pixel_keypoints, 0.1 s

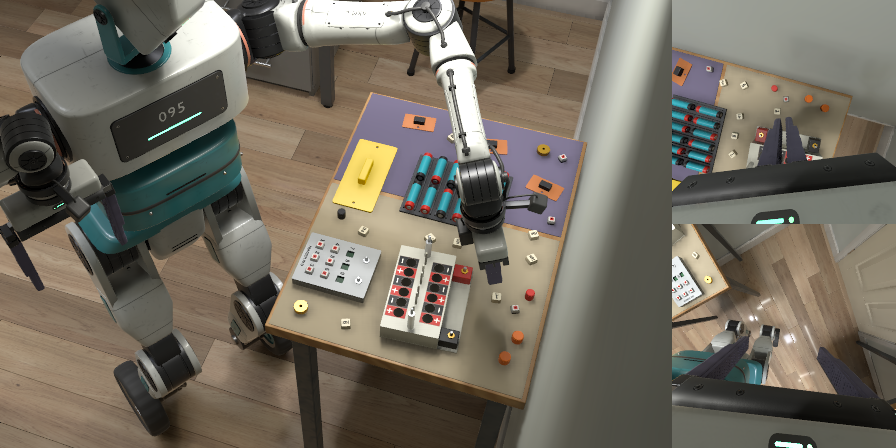R -390 51 1334, 2 60 80, -80 48 -35, 128. L 272 85 1516, 23 57 79, 8 80 -60, 8. Base. Camera 1384, -2 -60 -80

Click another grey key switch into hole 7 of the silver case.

R223476500 L668532516676600514672577516 B500500500
